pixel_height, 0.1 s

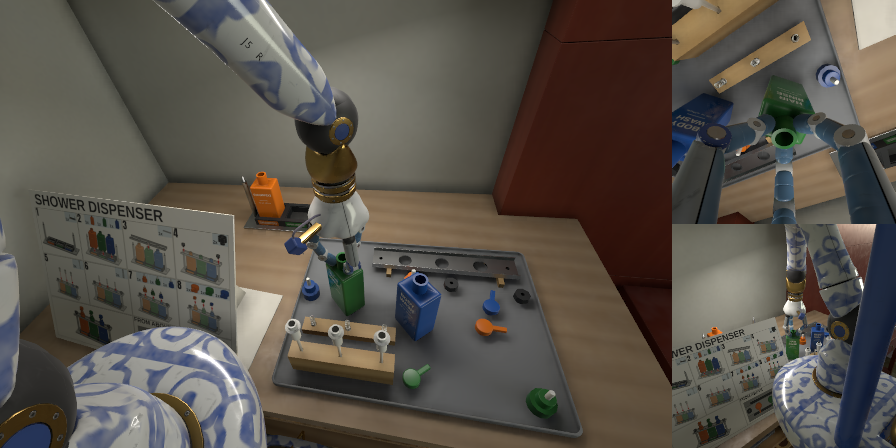R -24 404 347, 0 100 1, -36 -1 93, 21, tips 0 -19 147, 16 10 147, -15 9 147. Base. Camera 538, -6 68 73, 100 9 0

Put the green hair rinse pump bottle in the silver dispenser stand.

R342257139500500500483t500512494i485491491m515491491 B500500500
